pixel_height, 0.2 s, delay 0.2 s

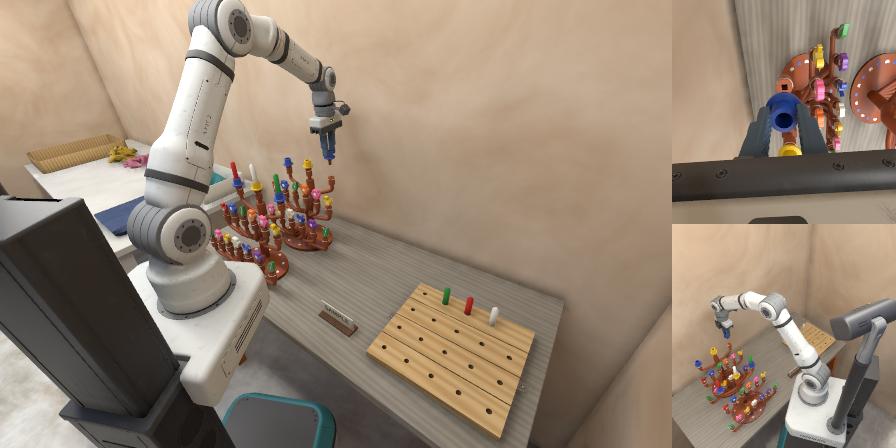R -49 329 1001, 1 100 1, -62 1 -79, 25. Base. Camera 667, -4 53 85, 100 8 0

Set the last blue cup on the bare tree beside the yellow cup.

R329160305500500500475 B500500500
